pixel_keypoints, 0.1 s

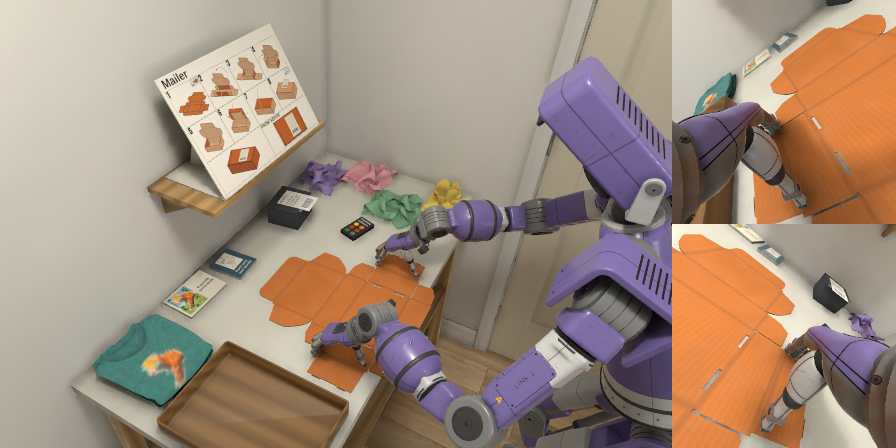R 180 129 1533, 6 79 61, -87 -26 42, 96, tips 15 -12 123, 21 106 124, 4 107 125, -13 107 122. L 13 326 1295, 5 79 62, 89 24 -38, 96, tips 15 12 123, 21 -106 124, 4 -108 125, -12 -107 122. Base. Camera 1875, 1 -77 -64

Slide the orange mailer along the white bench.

R570515504586570504551553504t500500500i500499500m500498500r500500500 L513641506536701504495678505i500500500m501503501 B500500500
